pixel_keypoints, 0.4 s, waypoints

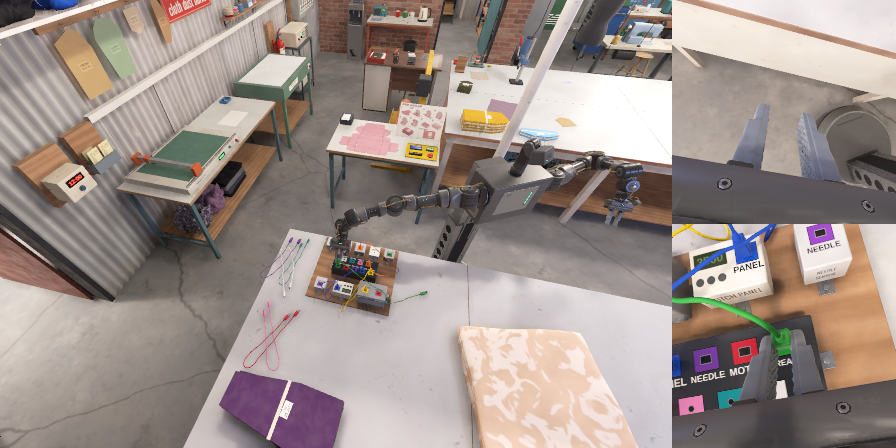R 12 203 1675, -15 96 24, -96 -19 18, 14. L 1518 -8 1620, -13 94 30, -97 -19 17, 27. Base. Camera 2391, -1 -66 -75

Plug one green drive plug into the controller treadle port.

R504523502503553503500553501 L781465500 B500500500
